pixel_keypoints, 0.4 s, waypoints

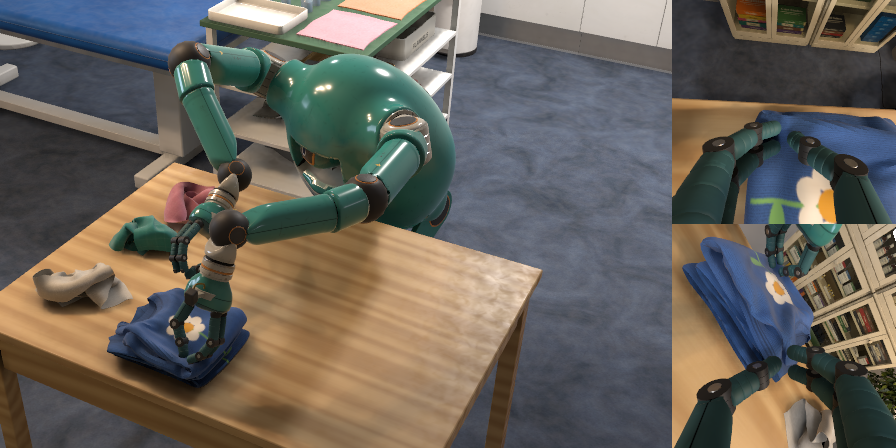R -296 90 1864, -36 82 -45, -57 -58 -58, 5, tips 0 -11 143, 12 11 145, -12 11 145. L -261 230 1692, -32 94 14, -88 -35 34, 6, tips 0 12 146, 12 -11 146, -12 -11 147. Base. Camera 1978, 2 -84 -55

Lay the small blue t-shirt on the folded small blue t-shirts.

R382486486366569487359562488t500509497i500492498m500493498 L374599501348686502361697500t500501500i500500501m500499501 B500500500
